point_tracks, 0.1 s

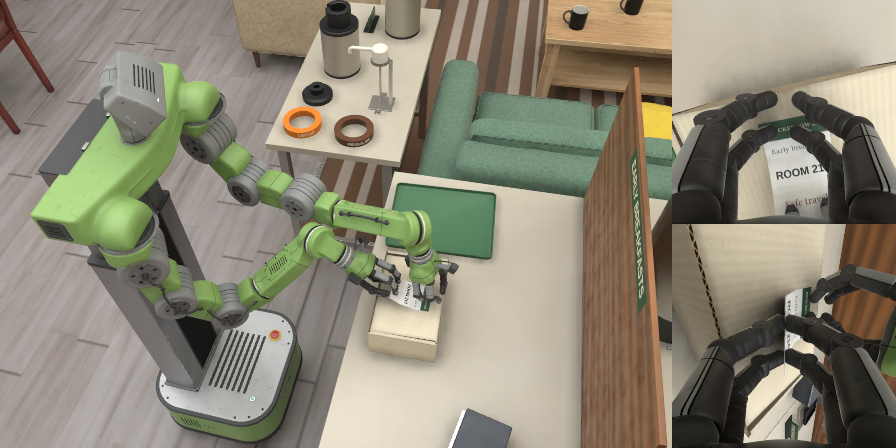R 153 166 1587, 81 50 32, 55 -41 -73, 0, tips 19 -4 146, 18 7 147, -18 6 146, -18 -5 145. L 257 183 1576, 31 69 66, -46 71 -53, 12, tips 18 14 147, 18 -14 146, -18 -14 146, -18 14 146. Base. Camera 1477, -7 -63 -78
0: (356.6, 264.0, 1.548)
1: (390.2, 286.8, 1.594)
2: (394.9, 284.3, 1.580)
3: (0.019, -0.004, 0.146)
4: (0.018, 0.007, 0.147)
5: (-0.018, 0.006, 0.146)
6: (-0.018, -0.005, 0.145)
10: (423.1, 262.9, 1.497)
11: (430.4, 297.0, 1.567)
12: (435.0, 287.7, 1.584)
13: (0.018, 0.014, 0.147)
14: (0.018, -0.014, 0.146)
15: (-0.018, -0.014, 0.146)
16: (-0.018, 0.014, 0.146)
base: (0.000, 0.000, 0.000)

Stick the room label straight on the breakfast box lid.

0: (356.6, 263.9, 1.548)
1: (390.1, 286.7, 1.594)
2: (394.8, 284.2, 1.580)
3: (0.019, 0.011, 0.138)
4: (0.018, -0.016, 0.133)
5: (-0.018, -0.017, 0.133)
6: (-0.018, 0.012, 0.137)
10: (422.7, 264.1, 1.503)
11: (430.0, 298.3, 1.573)
12: (434.7, 288.8, 1.590)
13: (0.018, 0.015, 0.147)
14: (0.018, -0.014, 0.147)
15: (-0.018, -0.014, 0.147)
16: (-0.018, 0.014, 0.147)
